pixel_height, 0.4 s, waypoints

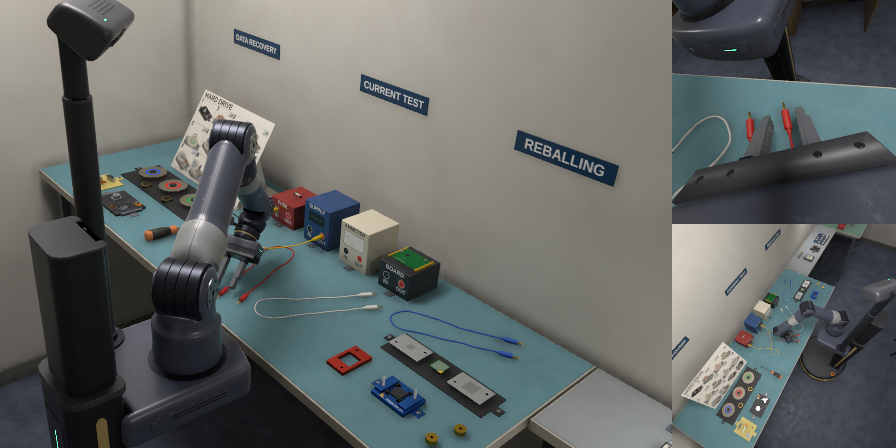R -222 988 1547, -31 65 -70, -92 -1 40, 34. Base. Camera 1018, 3 46 89, 100 -6 0

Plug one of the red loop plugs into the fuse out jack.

R223289011500500500500 B500500500
